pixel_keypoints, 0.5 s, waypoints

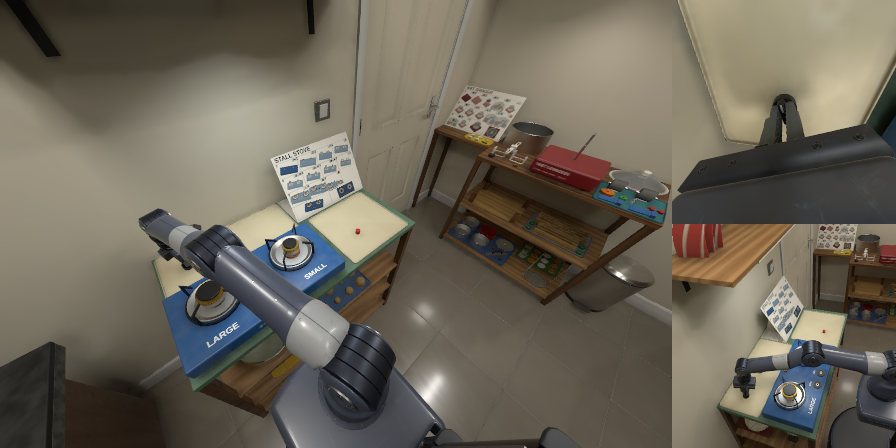R -561 142 838, -12 65 75, 85 46 -26, 9. Base. Camera 729, 0 -71 -71

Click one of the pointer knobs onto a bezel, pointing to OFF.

R345510307358548318364549328 B500500500
